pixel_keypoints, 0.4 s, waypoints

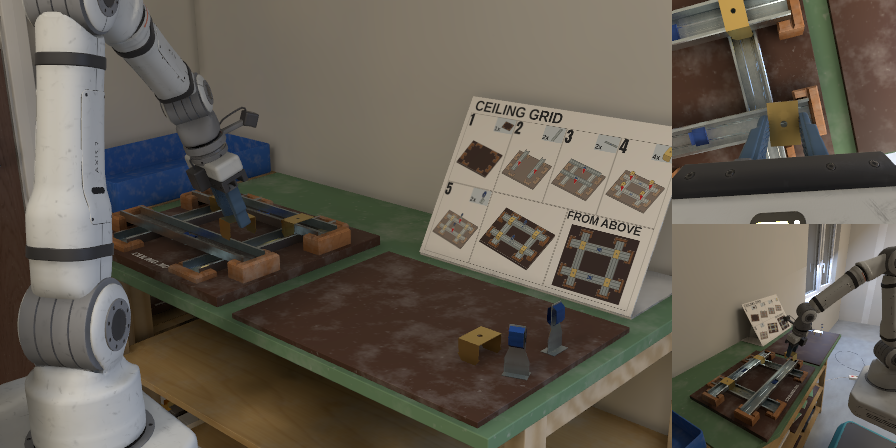R -168 -13 1605, 30 82 49, 58 24 -77, 34. Camera 1471, -3 -94 -33

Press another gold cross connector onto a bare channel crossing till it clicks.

R362399516383485509390490526
